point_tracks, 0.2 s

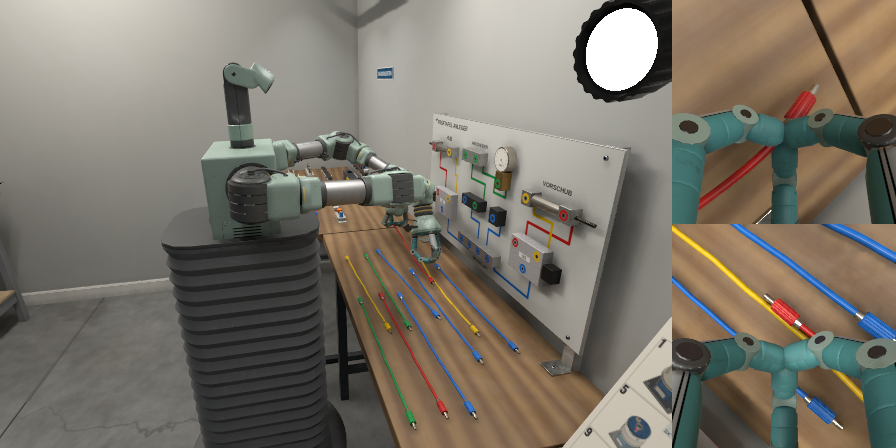R 298 122 1217, 11 99 -12, -14 14 98, 0, tips 0 -7 132, 6 3 133, -6 4 134. L 225 0 1550, -4 66 75, -15 -75 65, 0, tips 0 7 133, 8 -3 133, -8 -4 133. Base. Camera 610, -4 -93 -35
0: (424.3, 224.2, 1.232)
1: (430.9, 261.6, 1.207)
2: (428.5, 261.9, 1.227)
3: (0.000, -0.007, 0.132)
4: (0.006, 0.003, 0.133)
5: (-0.006, 0.004, 0.134)
10: (395.8, 202.0, 1.460)
11: (390.4, 221.1, 1.557)
12: (391.6, 224.9, 1.543)
13: (0.000, 0.007, 0.133)
14: (0.008, -0.003, 0.133)
15: (-0.008, -0.004, 0.133)
base: (0.000, 0.000, 0.000)

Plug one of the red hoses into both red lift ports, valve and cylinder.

0: (424.9, 228.5, 1.233)
1: (431.5, 266.0, 1.208)
2: (428.9, 266.2, 1.229)
3: (0.000, -0.012, 0.132)
4: (0.010, 0.005, 0.132)
5: (-0.010, 0.005, 0.133)
10: (395.8, 202.0, 1.460)
11: (389.8, 219.2, 1.563)
12: (392.2, 226.8, 1.537)
13: (0.000, -0.013, 0.114)
14: (-0.019, 0.011, 0.103)
15: (0.018, 0.011, 0.103)
